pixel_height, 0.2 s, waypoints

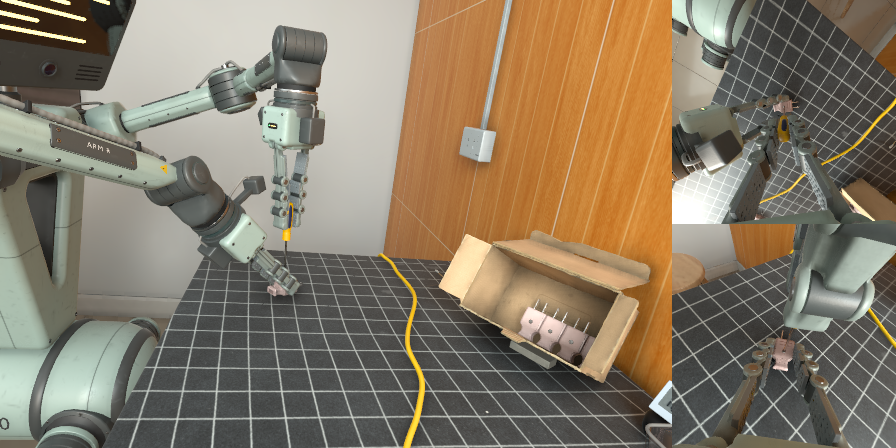R -60 289 627, 49 71 51, 73 0 -69, 28. L -57 183 634, 0 100 0, 63 0 78, 14. Camera 314, 3 29 96, 99 -10 0

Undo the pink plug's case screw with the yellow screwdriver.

R280279024500500500472 L286217126500500500486
